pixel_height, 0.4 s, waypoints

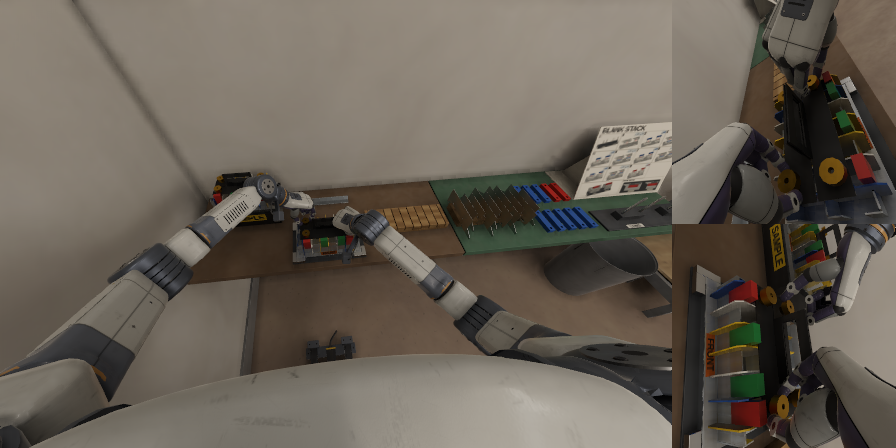R 43 643 455, 23 90 36, -81 -3 59, 10, tips 15 29 124, 16 65 125, 6 44 67, -9 40 59, -21 40 53. L -111 642 496, 2 100 1, -91 2 -42, 11, tips 16 -29 124, 15 -65 125, 7 -44 67, -10 -41 58, -21 -39 53. Base. Head -7 53. Camera 745, 0 80 60, 100 0 0

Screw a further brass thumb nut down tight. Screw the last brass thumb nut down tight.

R348229103501424500504t499497500i500503500m500500501r500500501l500500501 L305220103500426500505t499504500i500497500m500500501r500500500l500500501 B500500500
